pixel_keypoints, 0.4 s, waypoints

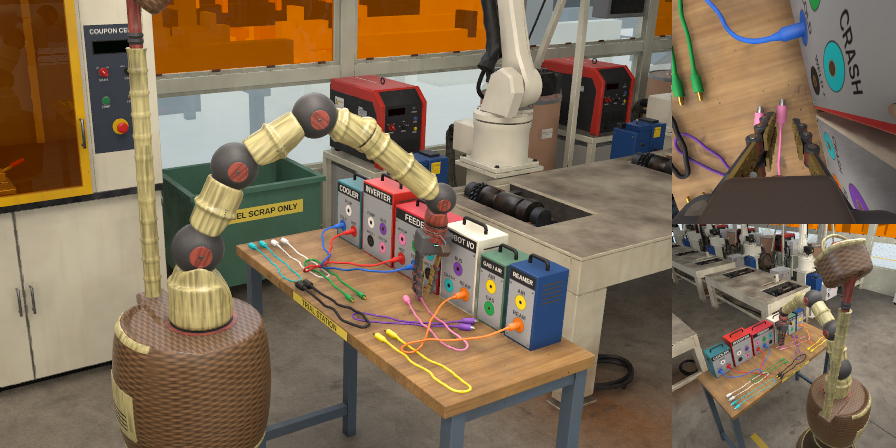R 245 175 2236, -11 87 48, 95 -6 32, 26. Base. Camera 958, 1 -94 -34

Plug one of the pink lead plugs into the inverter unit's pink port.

R589549504576604505591603503 B500500500
